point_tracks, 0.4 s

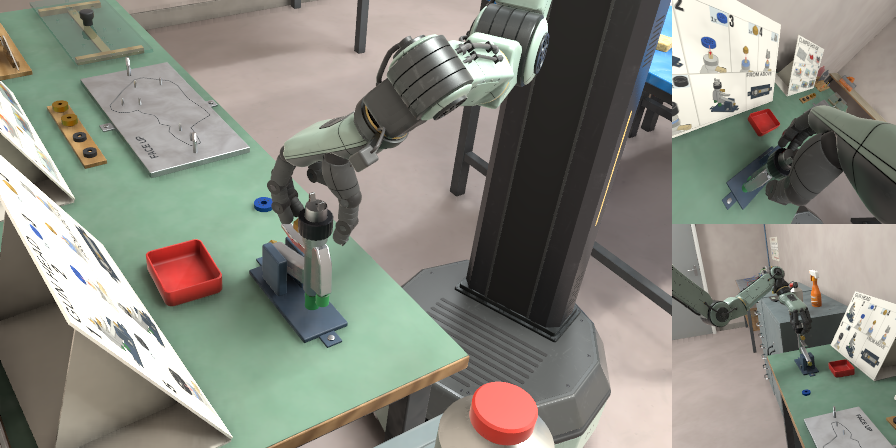R -26 -6 974, -5 80 60, -81 -39 45, 58, tips 19 17 149, 31 94 150, 8 95 150, -13 48 79. Base. Camera 747, 5 -80 -60
0: (318.3, 136.1, 0.902)
1: (339.8, 230.7, 0.956)
2: (290.5, 206.8, 0.991)
3: (0.019, 0.017, 0.149)
4: (0.031, 0.094, 0.150)
5: (0.008, 0.095, 0.150)
6: (-0.013, 0.048, 0.079)
base: (0.000, 0.000, 0.000)

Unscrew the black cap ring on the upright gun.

0: (318.3, 136.0, 0.902)
1: (335.8, 228.7, 0.959)
2: (294.3, 208.6, 0.989)
3: (0.019, 0.024, 0.149)
4: (0.031, 0.087, 0.150)
5: (0.008, 0.088, 0.150)
6: (-0.013, 0.048, 0.080)
